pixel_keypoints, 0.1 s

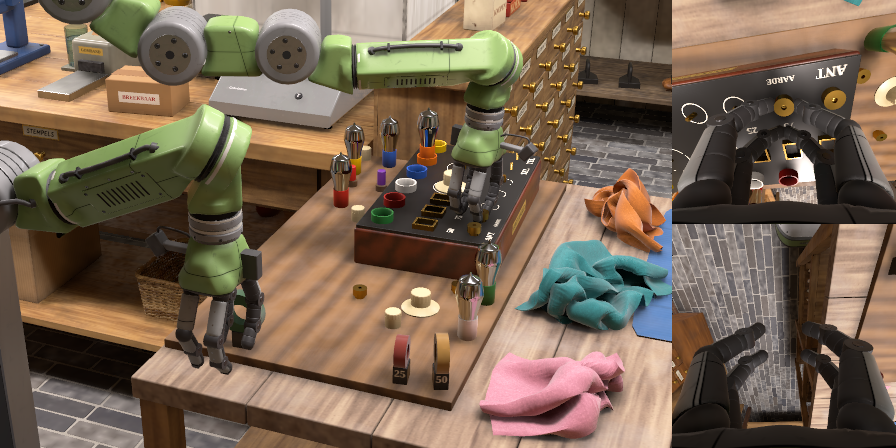R -134 146 1257, 0 90 43, 38 -40 84, 40, tips 18 -28 146, 18 28 146, -18 28 146, -18 -28 146. L 220 -24 1730, -6 89 46, -51 37 -77, 15, tips 18 15 146, 18 -16 145, -18 -5 146, -18 5 146. Base. Camera 821, 0 -90 -43

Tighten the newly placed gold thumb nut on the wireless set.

R382547500373703498399663501t500500500i500500500m500500500r500500500 L643374501631478505638472497t500482492i500525488m500525485r500475485
